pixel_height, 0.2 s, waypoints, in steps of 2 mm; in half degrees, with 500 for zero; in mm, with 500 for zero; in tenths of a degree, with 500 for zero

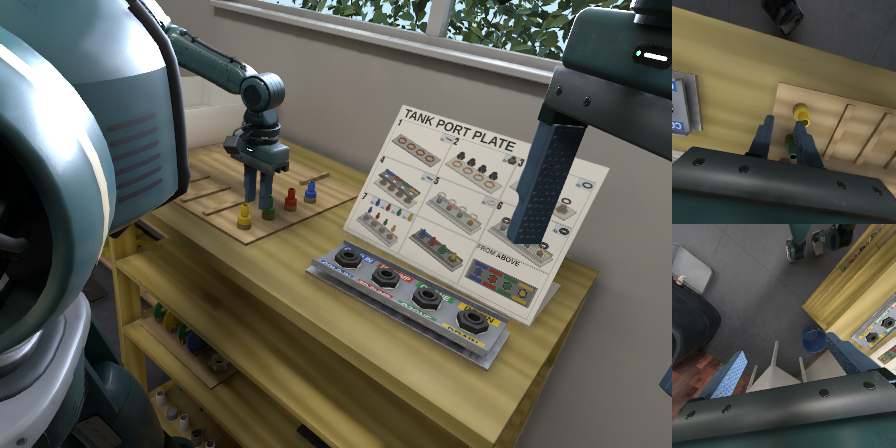R 148 116 193, 0 100 0, -21 0 98, 110. L -102 397 826, 0 100 1, -78 0 62, 28. Base. Camera 1341, 6 46 88, 99 -13 0

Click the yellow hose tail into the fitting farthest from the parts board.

R595281613 L248195471500495500500 B500500500
